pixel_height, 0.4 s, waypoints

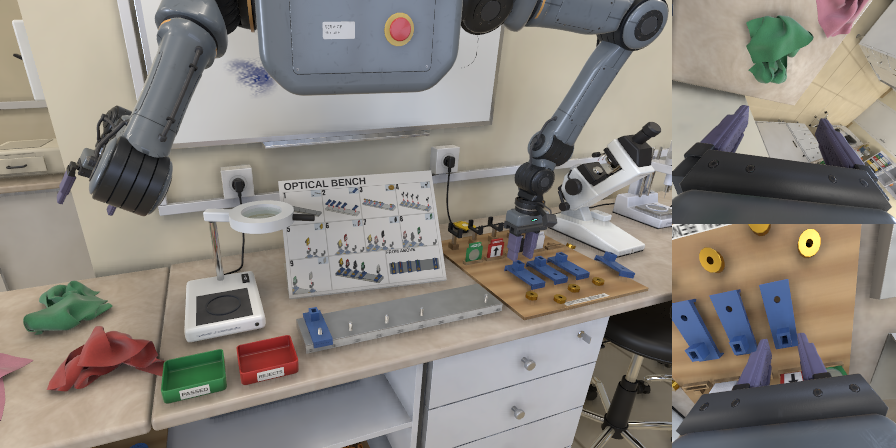R 480 493 955, 0 100 0, -95 0 -30, 38. L -582 306 883, -56 82 -8, -65 -50 -58, 94. Base. Camera 562, -1 39 92, 100 2 0

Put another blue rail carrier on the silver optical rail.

R517263040500500500500 L086202257 B500500500
